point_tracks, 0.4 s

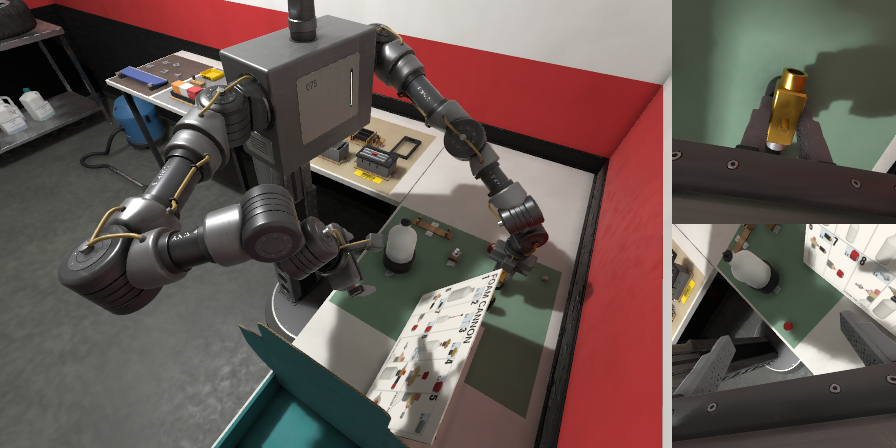R 45 80 672, 43 21 88, 36 85 -38, 110. L 509 161 1013, 1 68 73, 79 44 -43, 26. Base. Camera 907, -1 -68 -73
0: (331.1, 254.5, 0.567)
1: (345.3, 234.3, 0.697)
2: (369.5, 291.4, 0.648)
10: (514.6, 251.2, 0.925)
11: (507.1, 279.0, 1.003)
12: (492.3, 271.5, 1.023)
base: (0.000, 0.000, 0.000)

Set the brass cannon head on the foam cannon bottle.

0: (331.5, 253.4, 0.605)
1: (342.1, 239.4, 0.738)
2: (379.6, 281.8, 0.674)
10: (514.2, 241.6, 0.898)
11: (501.5, 269.0, 0.981)
12: (495.2, 264.8, 0.991)
